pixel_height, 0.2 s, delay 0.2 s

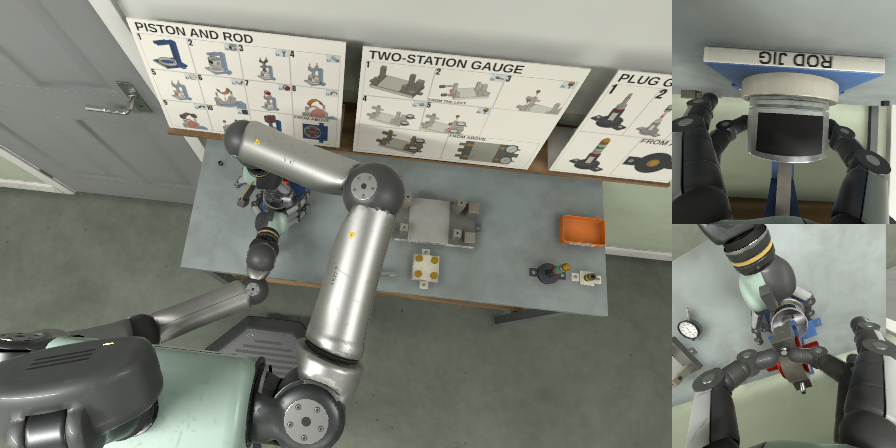R -165 1090 398, -1 100 1, -91 -1 42, 9, tips 0 -14 129, 23 78 145, 0 12 131, -23 81 144. L -159 1251 428, 11 49 86, -99 -1 14, 77, tips 0 52 145, 23 -78 145, 0 -43 144, -23 -77 145. Base. Camera 1307, 0 96 27, 100 0 0

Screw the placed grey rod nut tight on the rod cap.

R268188216500500500507t500497500i500510494m500504500r500507496 L279197056500500500485t500485500i500499500m500521496r500500500 B500500500
